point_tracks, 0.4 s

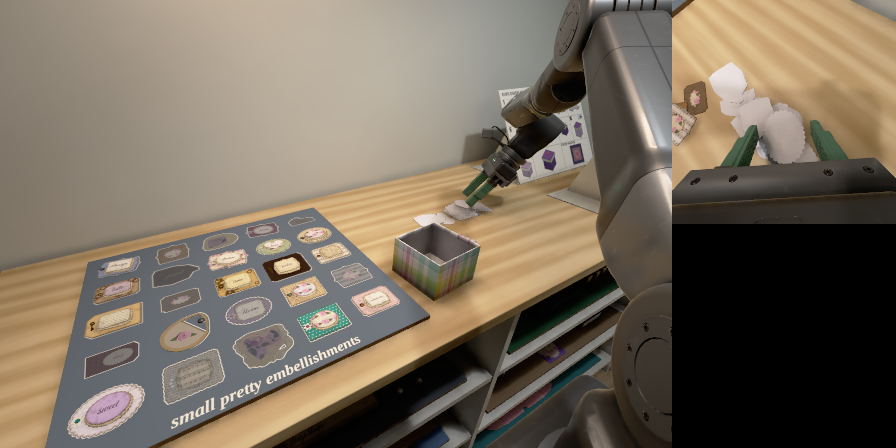R 361 -75 872, -57 68 47, 23 -42 88, 67. Base. Camera 403, -1 -87 -49
0: (504.8, 161.2, 0.815)
1: (470.8, 201.0, 0.833)
2: (466.6, 189.9, 0.910)
base: (0.000, 0.000, 0.000)

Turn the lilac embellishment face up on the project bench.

0: (504.0, 166.2, 0.821)
1: (470.0, 205.4, 0.839)
2: (466.0, 194.1, 0.916)
